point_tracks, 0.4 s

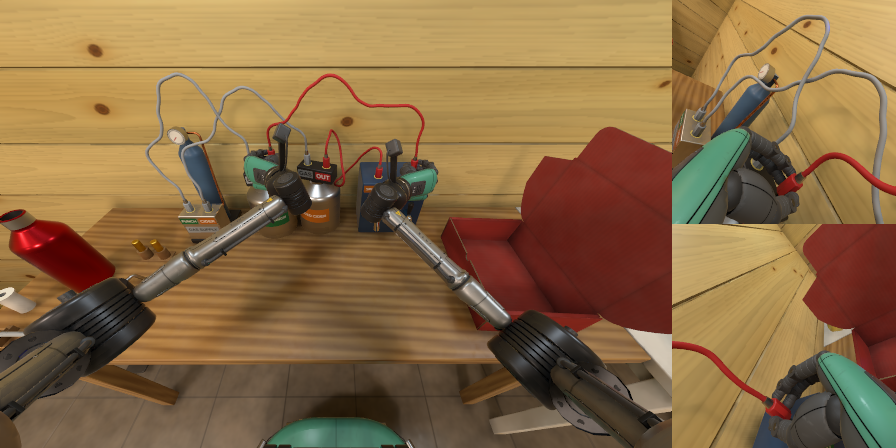R 206 -153 588, 9 -54 83, 100 6 -7, 13, tips 15 33 124, 24 61 125, 6 61 125, -10 43 56, -22 42 51. L -168 -176 580, 8 -52 85, 100 5 -6, 13, tips 15 -33 124, 23 -61 126, 7 -61 125, -10 -43 56, -22 -42 50. Base. Head 0 38. Camera 525, 0 -72 -69
0: (424.3, 182.7, 0.488)
1: (406.8, 164.5, 0.589)
2: (419.8, 165.0, 0.587)
3: (0.015, 0.033, 0.124)
4: (0.024, 0.061, 0.125)
5: (0.006, 0.061, 0.125)
6: (-0.010, 0.043, 0.056)
7: (-0.022, 0.042, 0.051)
10: (252.0, 169.8, 0.478)
11: (276.5, 155.4, 0.579)
12: (263.9, 154.9, 0.581)
13: (0.015, -0.033, 0.124)
14: (0.023, -0.061, 0.126)
15: (0.007, -0.061, 0.125)
16: (-0.010, -0.043, 0.056)
17: (-0.022, -0.042, 0.050)
base: (0.000, 0.000, 0.000)
head: (0.001, 0.664)

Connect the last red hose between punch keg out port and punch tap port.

0: (423.6, 186.5, 0.495)
1: (409.0, 168.0, 0.596)
2: (416.7, 168.3, 0.594)
3: (0.019, 0.062, 0.112)
4: (0.022, 0.047, 0.120)
5: (0.005, 0.044, 0.116)
10: (252.9, 173.8, 0.483)
11: (274.5, 158.7, 0.585)
12: (267.0, 158.5, 0.586)
13: (0.020, -0.061, 0.112)
14: (0.022, -0.046, 0.120)
15: (0.006, -0.046, 0.118)
16: (-0.010, -0.042, 0.056)
head: (0.001, 0.663)
